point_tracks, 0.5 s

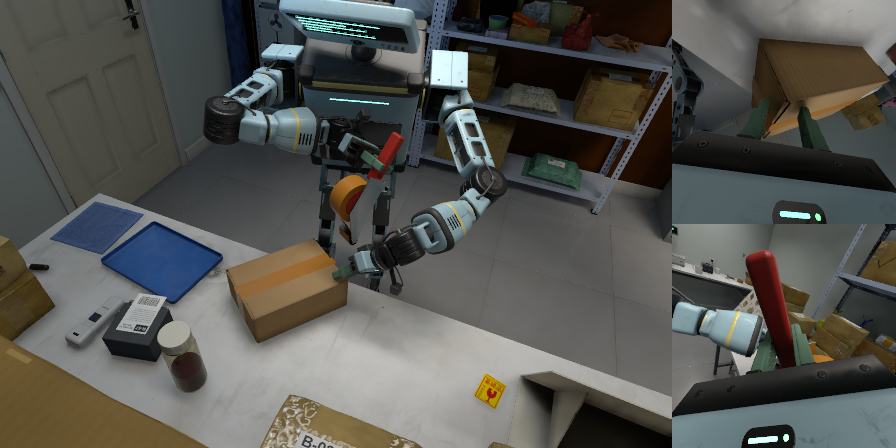R 116 -137 1056, 52 56 -64, -69 -16 -70, 22. L 19 133 1141, -71 38 60, -66 -3 -75, 42. Base. Camera 1729, 2 -74 -67
0: (355.1, 145.5, 1.133)
1: (387.5, 169.1, 1.071)
2: (376.9, 164.9, 1.041)
10: (376.9, 258.3, 1.069)
11: (334.7, 273.9, 1.118)
12: (349.7, 272.5, 1.164)
base: (0.000, 0.000, 0.000)

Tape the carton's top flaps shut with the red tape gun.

0: (336.5, 134.4, 1.087)
1: (377.7, 146.5, 1.031)
2: (375.1, 141.7, 1.015)
10: (375.9, 260.0, 1.074)
11: (334.7, 275.7, 1.126)
12: (349.7, 273.9, 1.171)
